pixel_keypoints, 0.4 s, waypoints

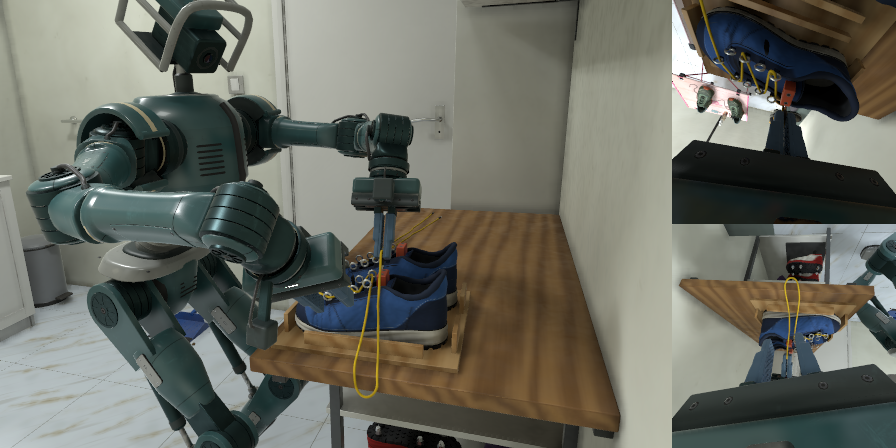R -6 95 648, 40 46 79, -91 24 33, 30. L 77 45 848, -9 97 -20, 97 4 -26, 4. Base. Camera 435, -3 -96 -27

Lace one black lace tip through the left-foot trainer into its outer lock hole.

R450553502514606502478617501 L550443502551547501540547500 B500500500
